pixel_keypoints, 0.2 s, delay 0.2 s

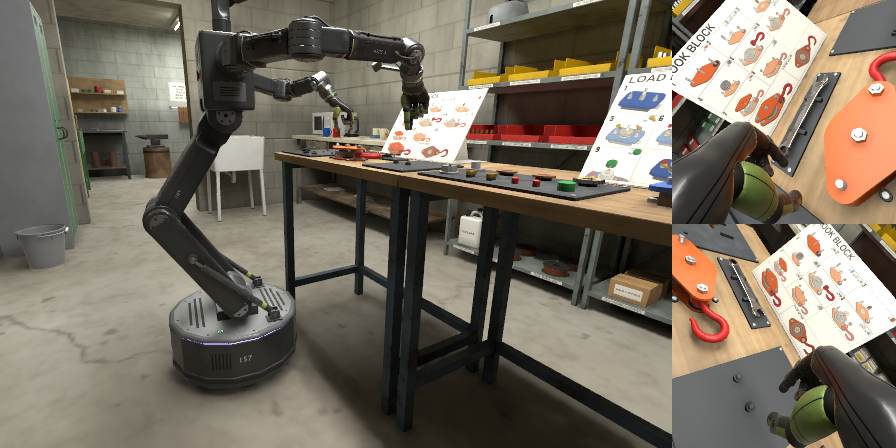R 231 -311 1163, -1 97 26, 41 -24 88, 14, tips 15 26 124, 15 68 125, 6 44 74, -10 40 66, -21 39 60. L 33 -398 1560, -1 97 26, -100 -3 5, 18, tips 15 -24 125, 15 -70 125, 6 -43 75, -10 -40 66, -22 -40 60. Base. Camera 996, 1 -96 -26

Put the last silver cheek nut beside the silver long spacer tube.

R574292500570352497572352504t500500500i500500500m500500500r500500499l500499499 L500317559494359557505359559t500500500i500500500m500500500r500500500l500500500 B500500500
